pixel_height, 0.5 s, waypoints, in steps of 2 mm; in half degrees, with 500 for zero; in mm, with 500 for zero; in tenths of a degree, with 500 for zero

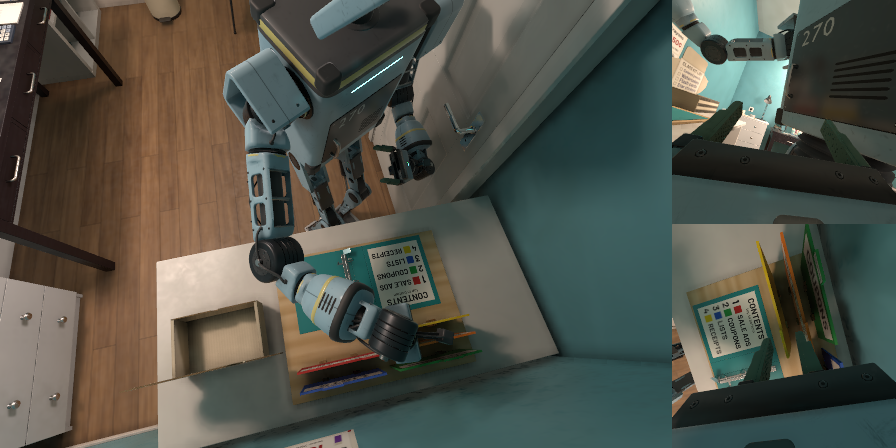R 190 754 26, 38 93 6, 15 0 -99, 32. L 170 875 565, -84 -50 -21, -17 -14 98, 110. Base. Camera 1795, 2 93 37, 100 -2 0

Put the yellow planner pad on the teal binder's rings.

R408330521500500500500 L379163460500500500500 B513511520
